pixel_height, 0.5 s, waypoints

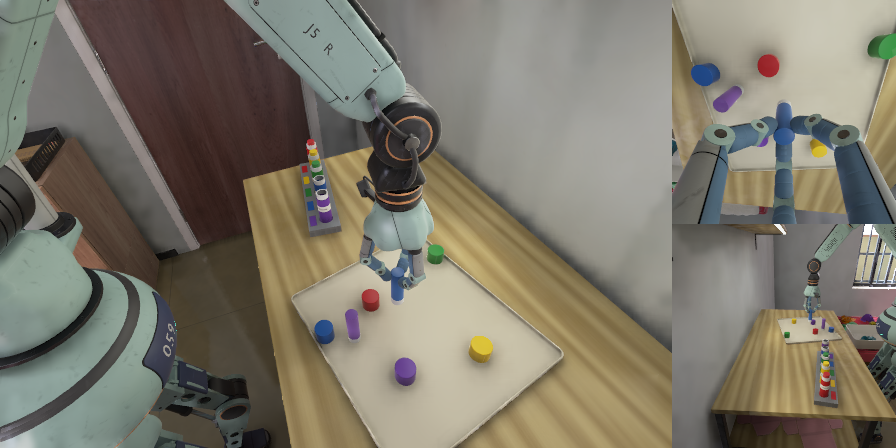R 52 417 346, 0 100 0, 100 0 -5, 16, tips 0 -16 146, 14 8 146, -14 8 146. Base. Camera 551, -7 66 75, 99 11 0

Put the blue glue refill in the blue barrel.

R346192170501500500486t500512494i484491491m515491491 B500500500
